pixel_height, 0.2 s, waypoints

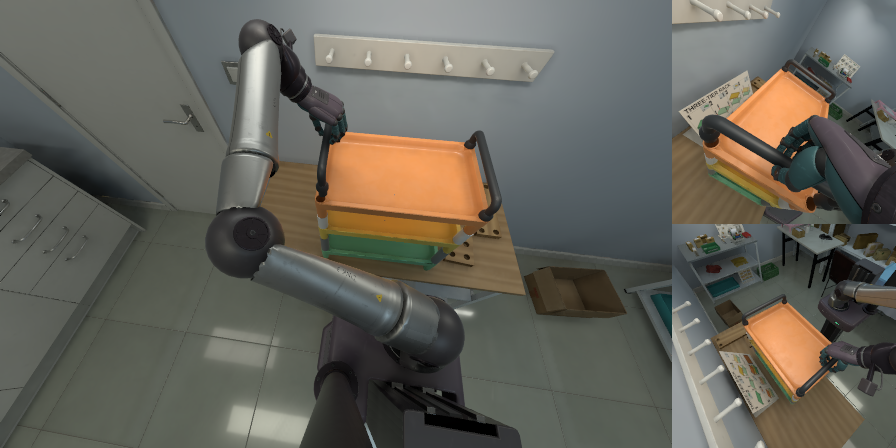R -19 406 504, -1 99 13, 100 2 -6, 17, tips 15 29 125, 21 61 125, 5 61 125, -12 61 122, -27 58 109. Base. Camera 958, 0 88 48, 100 0 0

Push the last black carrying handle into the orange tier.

R327130552500500500485t500511498i500494498m500497499r500498500l500501500 B500501500
